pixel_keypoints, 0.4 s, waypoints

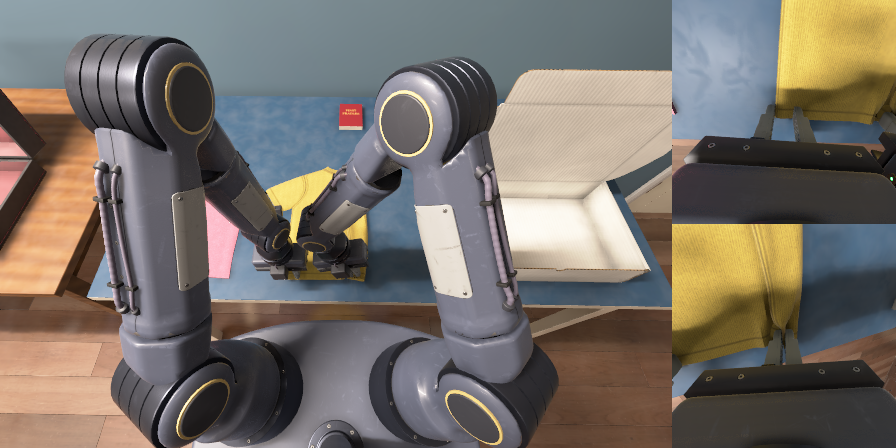R 43 113 753, 34 47 81, 94 -16 -30, 4. L -112 119 762, 6 50 86, 100 -2 -6, 26. Base. Head 0 60. Camera 736, 0 -50 -87

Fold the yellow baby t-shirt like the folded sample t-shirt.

R507537490513569495526567495 L442542503462573503444573503 B500500500
